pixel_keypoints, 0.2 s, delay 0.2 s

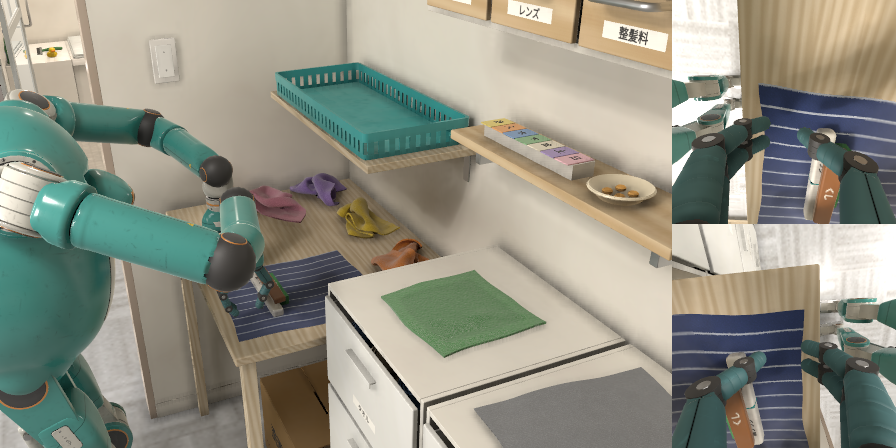R -193 174 1513, 2 91 42, -94 16 -30, 38, tips 0 -29 146, 12 27 147, -12 27 147. L -265 92 1691, 2 90 44, 92 -19 35, 29, tips 0 23 145, 12 -23 146, -12 -23 146. Base. Camera 868, -3 -90 -43

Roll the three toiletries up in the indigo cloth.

R406553505417624503403629507t500510497i500491498m500492498 L384496503395560501381565504t500496499i500503500m500503499 B500500500
